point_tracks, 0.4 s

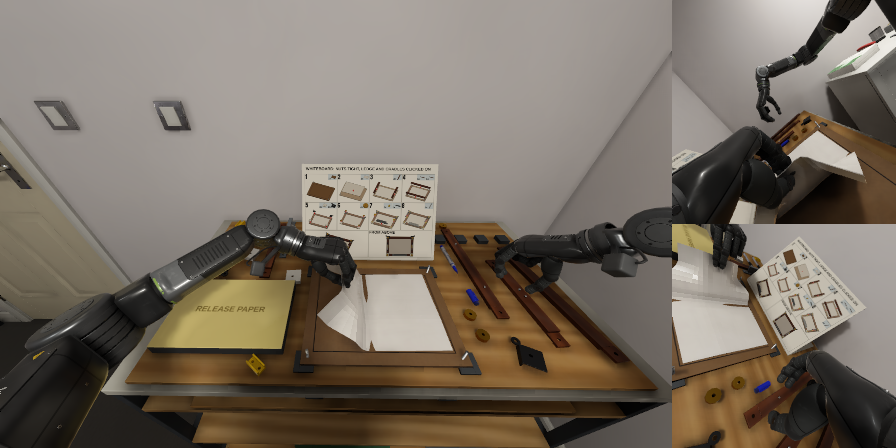R 396 121 492, 0 81 59, -57 -49 67, 40, tips 15 19 125, 24 74 126, 7 75 125, -10 40 66, -22 39 60. L 25 133 519, 49 75 44, -86 32 40, 0, tips 15 -35 123, 22 -46 123, 6 -44 123, -10 -43 56, -22 -41 51. Base. Head 0 30. Camera 532, 0 -81 -59
0: (545.8, 236.0, 0.421)
1: (531.1, 287.6, 0.472)
2: (500.9, 269.8, 0.512)
3: (0.015, 0.019, 0.125)
4: (0.024, 0.074, 0.126)
5: (0.007, 0.075, 0.125)
6: (-0.010, 0.040, 0.066)
7: (-0.022, 0.039, 0.060)
10: (319.0, 243.4, 0.466)
11: (342.2, 281.2, 0.523)
12: (349.8, 279.3, 0.515)
13: (0.015, -0.035, 0.123)
14: (0.022, -0.046, 0.123)
15: (0.006, -0.044, 0.123)
16: (-0.010, -0.043, 0.056)
17: (-0.022, -0.041, 0.051)
base: (0.000, 0.000, 0.000)
head: (-0.002, 0.523)

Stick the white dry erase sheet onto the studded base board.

0: (545.7, 235.9, 0.422)
1: (531.1, 287.6, 0.472)
2: (500.8, 269.7, 0.512)
7: (-0.021, 0.040, 0.060)
10: (319.2, 241.3, 0.465)
11: (342.3, 279.6, 0.522)
12: (349.9, 277.8, 0.513)
13: (0.015, -0.067, 0.107)
14: (0.019, -0.033, 0.116)
15: (0.003, -0.026, 0.109)
17: (-0.021, -0.041, 0.051)
head: (-0.003, 0.522)
